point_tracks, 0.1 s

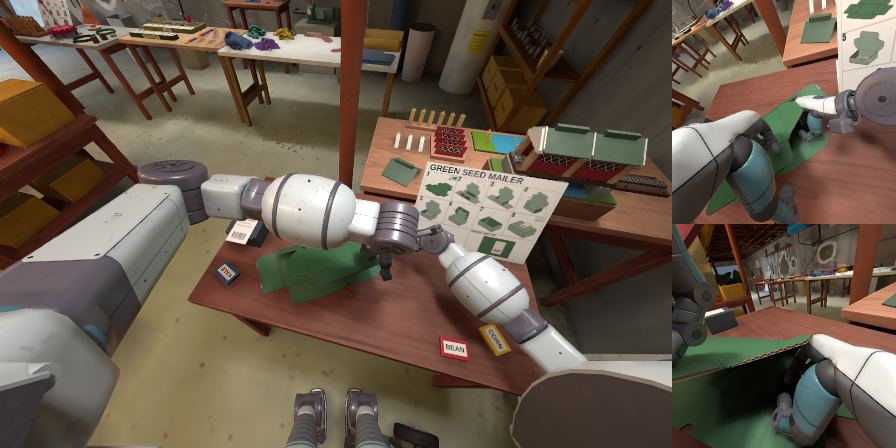R 119 112 839, -59 66 47, -41 -74 53, 7, tips 26 39 131, 27 78 133, 8 54 91. L 116 120 649, 10 80 59, 33 53 -78, 35, tips 23 -20 139, 23 -96 141, 8 -55 94. Base. Head 0 54. Camera 744, 0 -59 -81
0: (389.2, 232.4, 0.783)
1: (368.5, 255.8, 0.832)
2: (365.0, 250.0, 0.846)
3: (0.026, 0.039, 0.131)
4: (0.027, 0.078, 0.133)
5: (0.008, 0.054, 0.091)
10: (375.2, 232.3, 0.578)
11: (379.7, 271.2, 0.627)
12: (370.8, 258.4, 0.670)
13: (0.023, -0.020, 0.139)
14: (0.023, -0.096, 0.141)
15: (0.008, -0.055, 0.094)
base: (0.000, 0.000, 0.000)
head: (0.000, 0.942)

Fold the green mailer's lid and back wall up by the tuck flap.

0: (388.3, 233.9, 0.789)
1: (368.3, 257.8, 0.836)
2: (364.1, 250.9, 0.854)
3: (0.024, 0.035, 0.133)
4: (0.026, 0.081, 0.135)
10: (373.1, 224.1, 0.575)
11: (377.1, 262.8, 0.627)
12: (369.4, 251.9, 0.665)
13: (0.024, -0.026, 0.133)
14: (0.024, -0.091, 0.135)
